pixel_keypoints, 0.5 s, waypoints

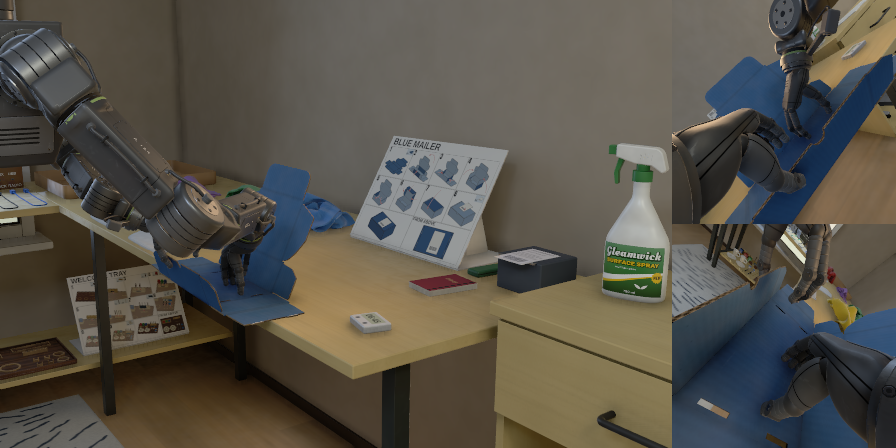R -212 127 1598, 1 98 22, -47 -19 86, 59, tips 13 4 104, 17 76 105, 2 75 105, -10 76 102, -24 77 91. L -322 69 1620, 37 89 27, -91 41 -11, 45, tips 13 -8 104, 18 -65 105, 4 -66 105, -10 -66 102, -23 -68 92. Base. Camera 478, 0 -98 -21

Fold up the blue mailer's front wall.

R395512501405604498391588502t501497500i500500500m501509502r500500500l500500500 L343472515355554515374542514t499486499i500500500m500500500r500500500l501500500 B500500500
